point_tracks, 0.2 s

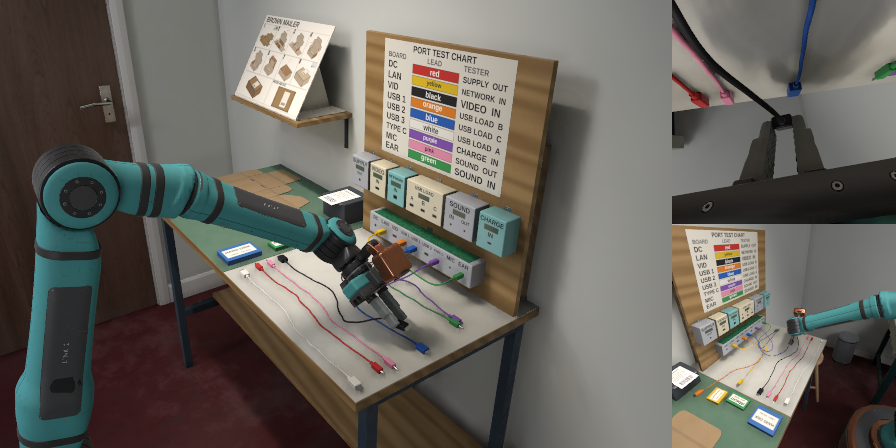R 131 205 1213, 62 75 -23, 65 -33 68, 19. Base. Camera 781, -1 -90 -44
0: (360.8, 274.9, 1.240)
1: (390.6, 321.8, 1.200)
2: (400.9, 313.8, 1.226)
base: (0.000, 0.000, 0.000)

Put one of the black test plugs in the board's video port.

0: (350.6, 259.5, 1.267)
1: (388.0, 298.6, 1.248)
2: (391.5, 294.2, 1.264)
